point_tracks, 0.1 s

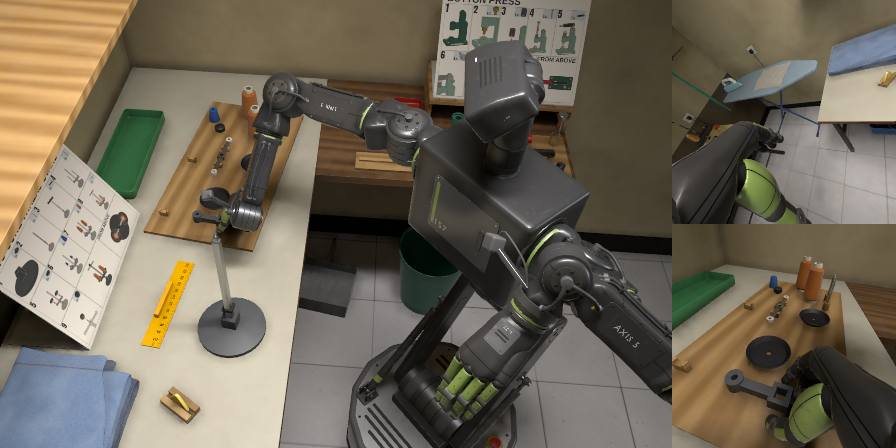R -299 -10 1707, -51 48 71, 21 -74 64, 27, tips 15 17 124, 15 76 125, 6 43 74, -10 40 66, -22 39 60. L 201 227 955, -2 65 76, 80 -45 41, 96, tips 15 12 123, 21 -106 124, 4 -106 125, -13 -107 122, -28 -104 102. Base. Camera 1311, 2 -66 -75
0: (240.6, 196.4, 1.621)
1: (219.4, 226.0, 1.692)
2: (225.1, 212.9, 1.722)
3: (0.015, 0.017, 0.124)
4: (0.015, 0.076, 0.125)
5: (0.006, 0.043, 0.074)
6: (-0.010, 0.040, 0.066)
7: (-0.022, 0.039, 0.060)
10: (487.0, 333.7, 0.864)
11: (498.0, 355.2, 0.978)
12: (442.3, 397.6, 0.931)
13: (0.015, 0.012, 0.123)
14: (0.021, -0.106, 0.124)
15: (0.004, -0.106, 0.125)
16: (-0.013, -0.107, 0.122)
17: (-0.028, -0.104, 0.102)
base: (0.000, 0.000, 0.000)

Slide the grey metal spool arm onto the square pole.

0: (240.6, 195.7, 1.619)
1: (219.8, 224.6, 1.691)
2: (224.6, 213.4, 1.717)
3: (0.015, 0.022, 0.124)
4: (0.015, 0.072, 0.125)
7: (-0.021, 0.039, 0.059)
10: (486.9, 333.7, 0.864)
11: (498.0, 355.1, 0.978)
12: (442.2, 397.6, 0.931)
